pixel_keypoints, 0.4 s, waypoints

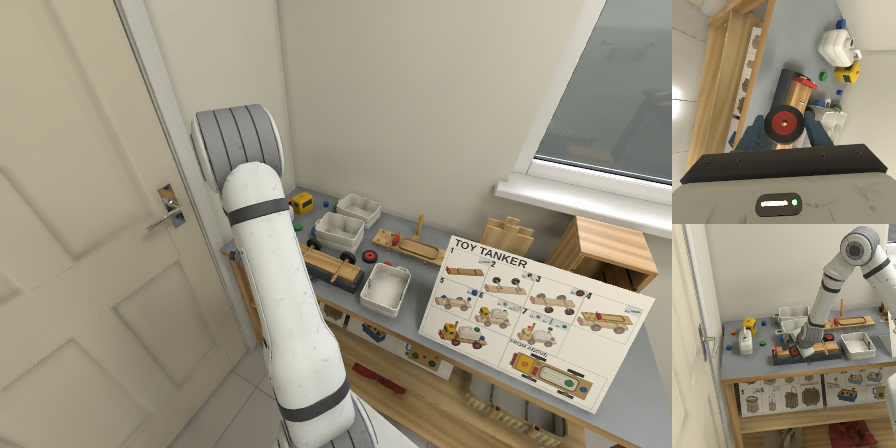R -168 111 902, 11 15 98, -2 -99 15, 56. Base. Head -51 39. Camera 1534, 0 -78 -63

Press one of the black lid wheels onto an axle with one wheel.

R455576434475594432464565444 B500500500
